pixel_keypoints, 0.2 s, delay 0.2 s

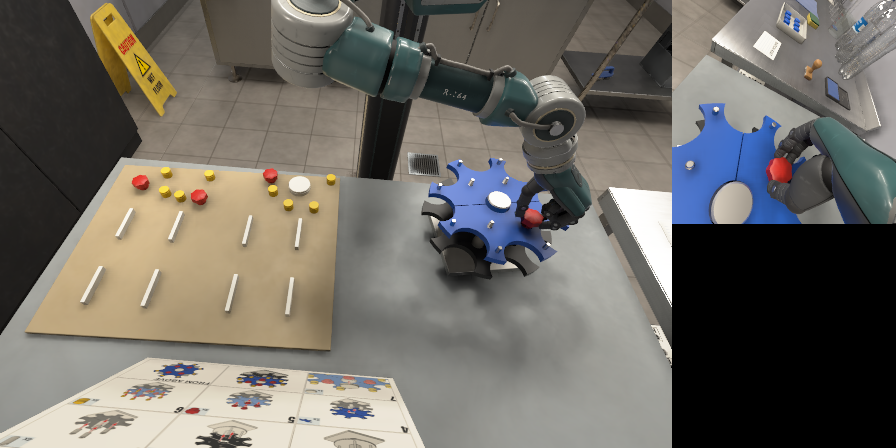R 353 -15 592, -12 56 82, 94 33 -8, 26, tips 16 26 124, 24 66 125, 5 67 125, -10 42 57, -22 41 51. Base. Camera 611, 4 -59 -81

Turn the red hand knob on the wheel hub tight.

R743422490690479505702498489t504545477i496478492m500479490r499501499l500501499 B500500500
